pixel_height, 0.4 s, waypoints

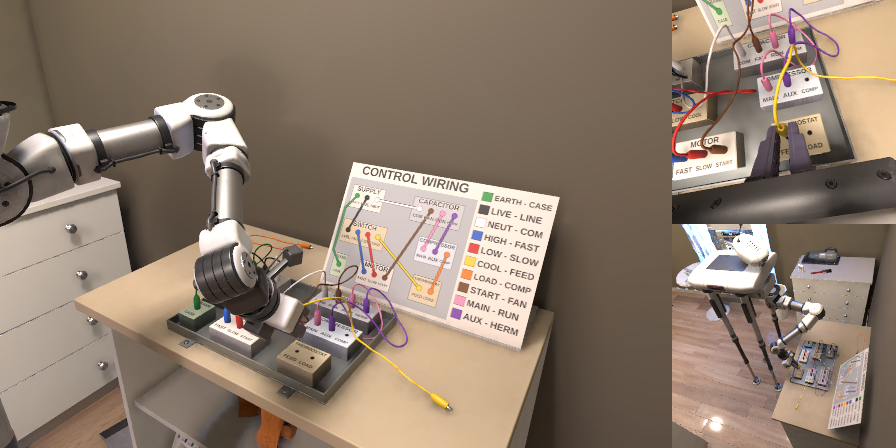R -68 471 660, 34 77 54, 85 0 -53, 11. Base. Camera 560, 0 39 92, 100 -1 0

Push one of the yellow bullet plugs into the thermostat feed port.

R293338068500500500489 B500500500
